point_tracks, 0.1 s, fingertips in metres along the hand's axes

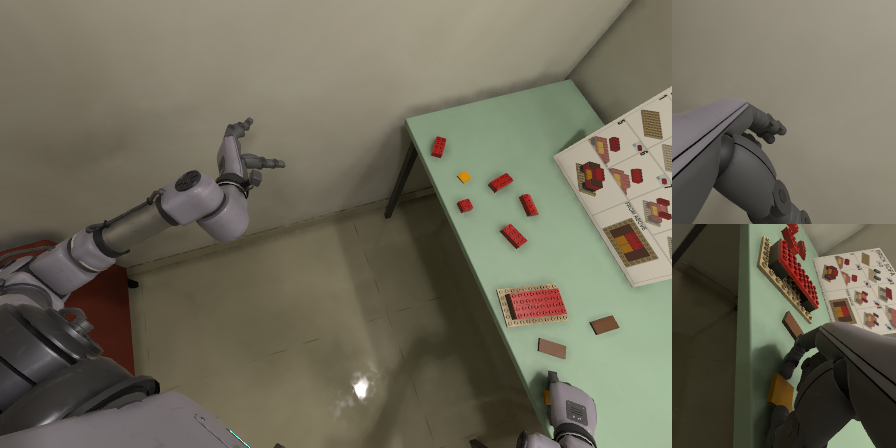R 510 409 733, 36 38 85, 31 -91 27, 16, tips 15 24 108, 23 66 109, 5 43 74, -11 40 66, -27 38 59. L -163 -178 697, 51 -41 76, 65 76 -3, 96, tips 15 12 123, 26 -106 124, 5 -106 125, -16 -106 122, -40 -102 103. Base. Camera 832, 0 -36 -93
0: (564.9, 402.1, 0.631)
1: (550.4, 404.7, 0.728)
2: (552.2, 388.5, 0.738)
3 thumb: (0.015, 0.024, 0.108)
4 index: (0.023, 0.066, 0.109)
5 middle: (0.005, 0.043, 0.074)
6 ring: (-0.011, 0.040, 0.066)
7 little: (-0.027, 0.038, 0.059)
10: (220.2, 156.7, 0.606)
11: (279.0, 163.1, 0.696)
12: (245.7, 124.1, 0.699)
13 thumb: (0.015, 0.012, 0.123)
14 index: (0.026, -0.106, 0.124)
15 middle: (0.005, -0.106, 0.125)
16 ring: (-0.016, -0.106, 0.122)
17 little: (-0.040, -0.102, 0.103)
base: (0.000, 0.000, 0.000)

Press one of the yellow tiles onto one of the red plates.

0: (564.4, 402.2, 0.632)
1: (550.2, 404.0, 0.730)
2: (551.8, 389.3, 0.739)
3 thumb: (0.016, 0.026, 0.107)
4 index: (0.023, 0.063, 0.108)
5 middle: (0.005, 0.043, 0.071)
6 ring: (-0.011, 0.040, 0.063)
7 little: (-0.027, 0.038, 0.057)
10: (220.1, 156.6, 0.606)
11: (278.9, 163.1, 0.696)
12: (245.6, 124.1, 0.699)
14 index: (0.026, -0.105, 0.124)
